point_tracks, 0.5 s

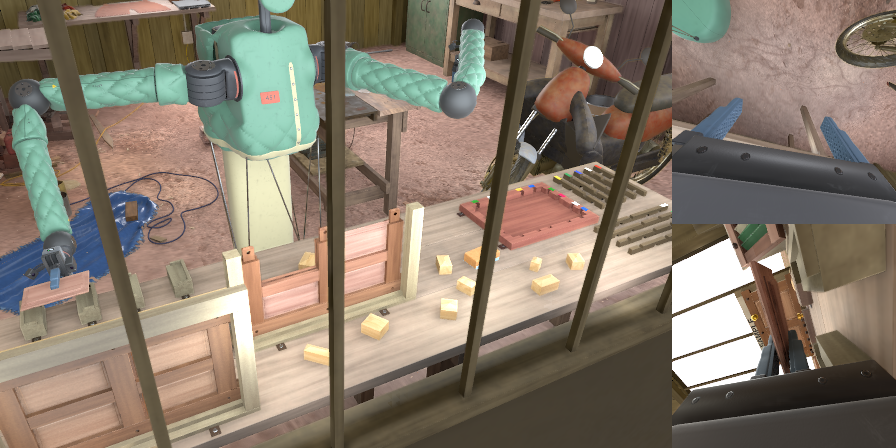R -739 171 1512, 34 51 -79, 10 82 57, 13. L 520 -559 2287, 0 84 54, 86 -28 43, 110. Base. Camera 1038, 0 -84 -54
0: (57.7, 262.0, 1.607)
1: (53.1, 282.7, 1.503)
2: (57.9, 292.3, 1.522)
10: (468.7, 53.0, 2.222)
11: (477.3, 80.4, 2.315)
12: (452.5, 85.9, 2.259)
base: (0.000, 0.000, 0.000)

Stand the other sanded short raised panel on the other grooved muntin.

0: (75.9, 249.4, 1.603)
1: (61.1, 275.2, 1.501)
2: (65.9, 280.5, 1.512)
10: (468.7, 53.0, 2.222)
11: (477.3, 80.4, 2.314)
12: (452.5, 85.9, 2.259)
